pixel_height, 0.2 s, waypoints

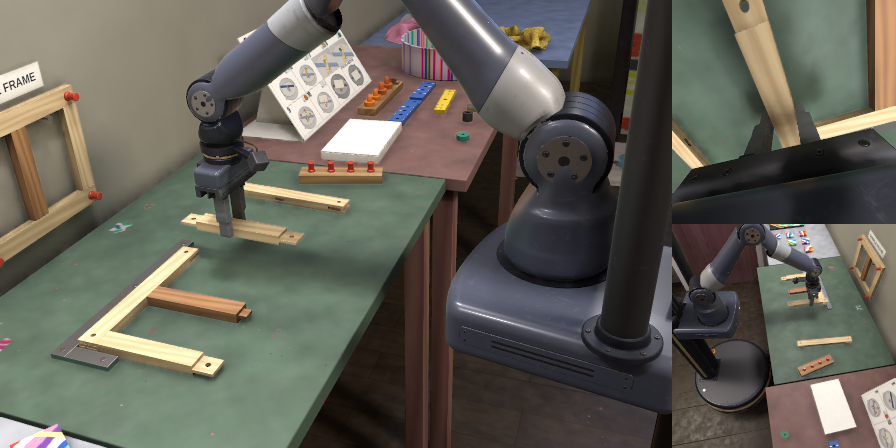R -203 547 1043, -1 100 1, -42 1 -91, 30. Base. Camera 615, -3 47 88, 100 5 0

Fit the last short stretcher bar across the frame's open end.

R239234061499497499470 B500500500
